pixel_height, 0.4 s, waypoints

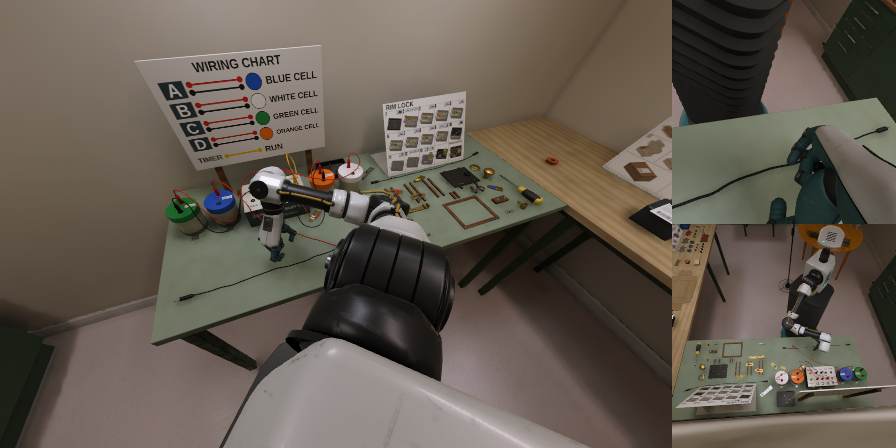R -149 596 392, 27 96 9, -39 20 -90, 25, tips 16 19 106, 16 75 107, 6 43 75, -10 40 66, -22 39 59. Base. Head -68 50. Camera 657, 0 77 64, 100 0 0

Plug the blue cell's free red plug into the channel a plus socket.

R287248061500500500501t500500500i500500500m500500500r500500500l500500499 B467471500
